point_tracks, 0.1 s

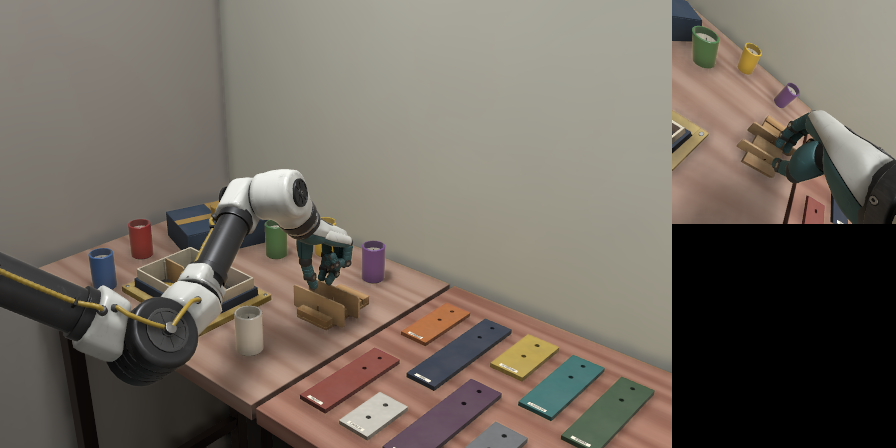R -28 95 1407, 0 91 42, 65 -32 69, 14, tips 15 32 125, 24 62 125, 6 61 125, -10 40 66, -22 39 59. Base. Camera 758, 0 -91 -42
0: (318.2, 214.5, 1.356)
1: (312.1, 281.5, 1.395)
2: (325.4, 274.3, 1.419)
3: (0.015, 0.032, 0.125)
4: (0.024, 0.062, 0.125)
5: (0.006, 0.061, 0.125)
6: (-0.010, 0.040, 0.066)
7: (-0.022, 0.039, 0.059)
base: (0.000, 0.000, 0.000)

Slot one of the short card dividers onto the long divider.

0: (316.9, 220.7, 1.363)
1: (310.9, 287.2, 1.401)
2: (324.1, 280.0, 1.425)
3: (0.015, 0.033, 0.125)
7: (-0.021, 0.040, 0.059)
